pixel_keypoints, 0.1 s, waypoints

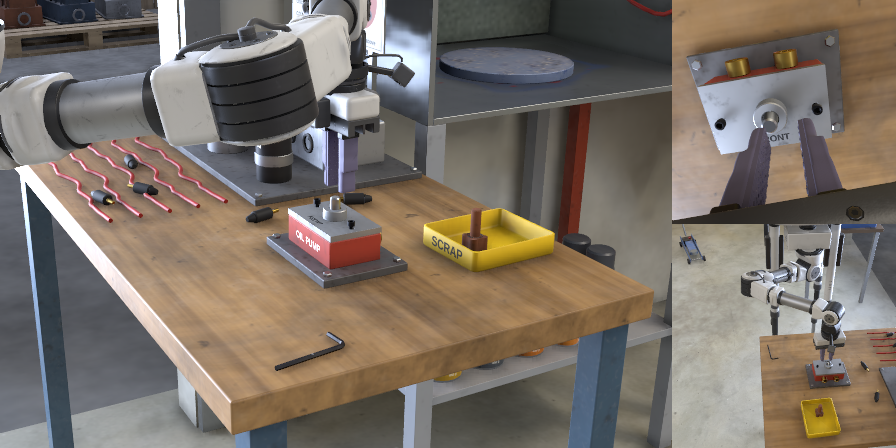R 5 -58 1306, 0 93 36, 53 31 -79, 24. Base. Camera 528, 1 -93 -36

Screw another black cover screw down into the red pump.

R491290519476420510507426525 B500500500
